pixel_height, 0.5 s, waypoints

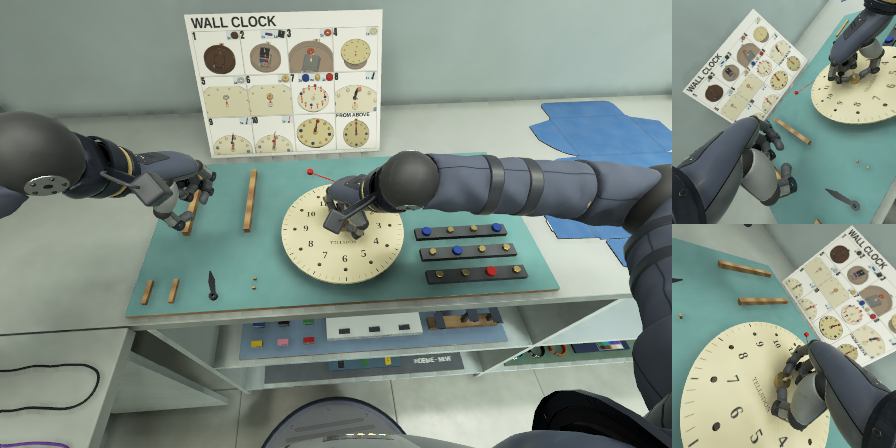R 16 467 345, 0 100 0, -59 0 81, 9, tips 17 30 107, 19 63 108, 7 45 63, -10 43 56, -22 42 51. L -220 378 305, 0 100 0, -36 0 -93, 11, tips 17 -29 107, 18 -65 108, 7 -44 74, -10 -41 66, -21 -39 60. Camera 517, 0 80 60, 100 0 0

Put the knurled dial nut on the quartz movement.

R344225050500556500491t500506497i501491496m500500500r500500500l500500500 L197211139500500500501t501500500i500501499m500500500r500500500l500500500
